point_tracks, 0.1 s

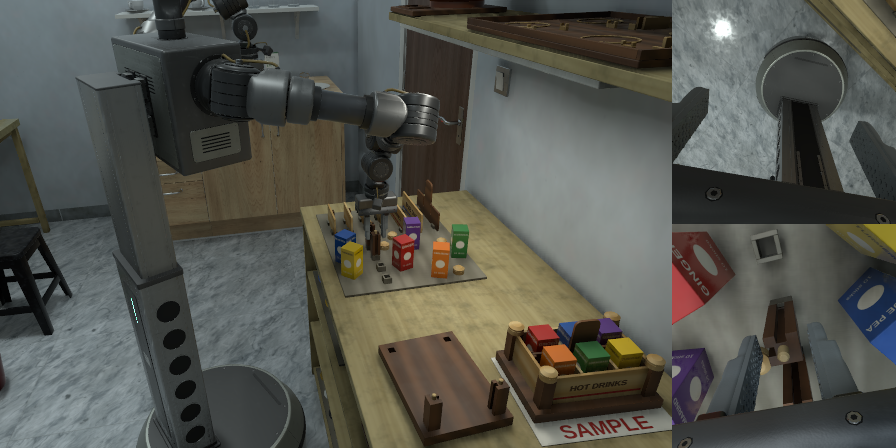R 114 29 1429, 2 89 45, -98 10 -16, 36. L -261 -388 1539, 2 89 46, 61 35 -71, 110. Base. Camera 770, -2 -89 -46
0: (375.2, 194.7, 1.375)
1: (384.0, 231.9, 1.433)
2: (365.0, 234.0, 1.424)
10: (246.6, 57.5, 1.485)
11: (261.4, 101.5, 1.493)
12: (240.7, 94.4, 1.586)
base: (0.000, 0.000, 0.000)

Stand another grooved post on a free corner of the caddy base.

0: (375.0, 198.5, 1.380)
1: (383.8, 235.3, 1.439)
2: (364.8, 237.5, 1.430)
10: (246.5, 57.5, 1.485)
11: (261.3, 101.5, 1.493)
12: (240.6, 94.4, 1.586)
base: (0.000, 0.000, -0.001)
